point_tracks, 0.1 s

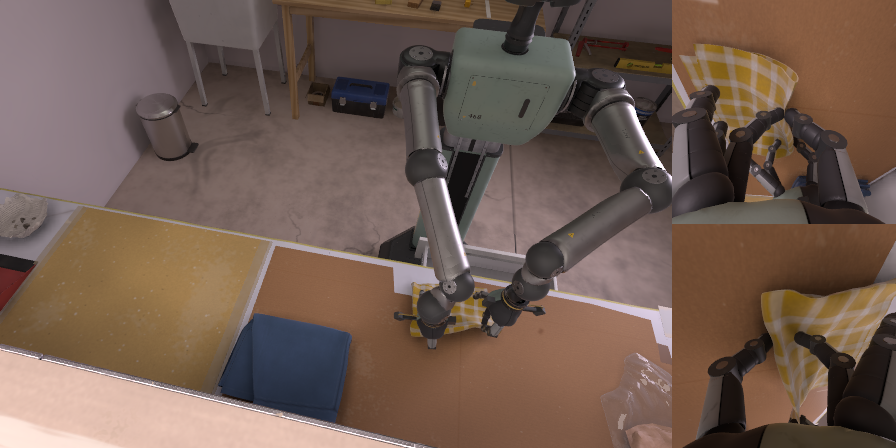R 263 294 1159, 17 45 88, 8 -89 44, 23, tips 0 -21 145, 23 102 129, 0 20 147, -23 102 129. L 397 264 1109, -13 57 81, -17 79 -59, 0, tips 0 9 146, 23 -77 145, 0 -6 148, -23 -78 145. Base. Camera 1979, 1 -61 -79
0: (431.3, 318.4, 1.054)
1: (430.2, 337.1, 1.150)
2: (429.9, 321.5, 1.169)
3: (0.000, -0.021, 0.145)
4: (0.023, 0.102, 0.129)
5: (0.000, 0.020, 0.147)
6: (-0.023, 0.102, 0.129)
10: (505.9, 304.0, 1.012)
11: (485.1, 326.4, 1.103)
12: (484.8, 319.3, 1.115)
13: (0.000, 0.009, 0.146)
14: (0.023, -0.077, 0.145)
15: (0.000, -0.006, 0.148)
16: (-0.023, -0.078, 0.145)
base: (0.000, 0.000, 0.000)

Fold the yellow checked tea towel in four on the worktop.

0: (431.4, 318.2, 1.054)
1: (430.2, 335.1, 1.152)
2: (430.0, 323.1, 1.167)
3: (0.000, -0.015, 0.145)
5: (0.000, 0.015, 0.147)
6: (-0.023, 0.103, 0.130)
10: (506.0, 304.0, 1.012)
11: (485.2, 326.4, 1.103)
12: (484.9, 319.4, 1.115)
13: (0.000, -0.018, 0.130)
14: (0.023, -0.078, 0.145)
15: (0.000, 0.033, 0.121)
16: (-0.023, -0.077, 0.146)
